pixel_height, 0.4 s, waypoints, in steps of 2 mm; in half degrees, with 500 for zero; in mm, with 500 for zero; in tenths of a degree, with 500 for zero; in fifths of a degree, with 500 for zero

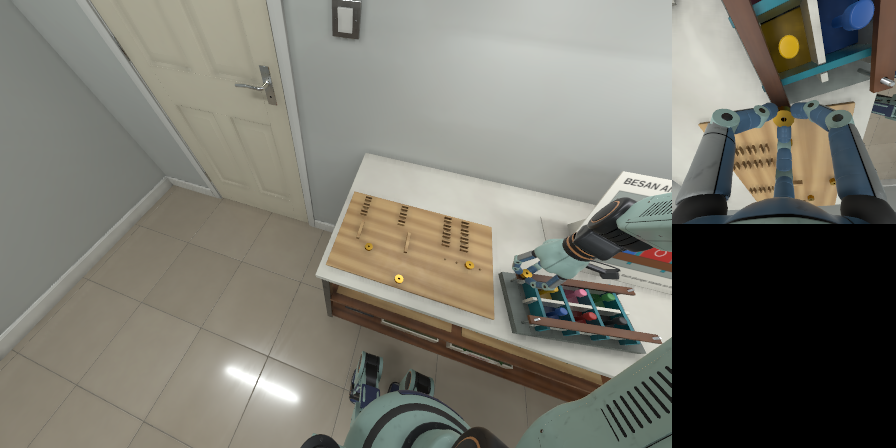R 521 586 214, 1 100 1, -86 1 -52, 18, tips 0 -17 145, 14 9 146, -15 9 146. Base. Head 19 58. Camera 1473, 0 84 54, 100 0 0

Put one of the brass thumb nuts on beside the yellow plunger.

R526273442501582501485t500520489i474487482m526485482 B500500500
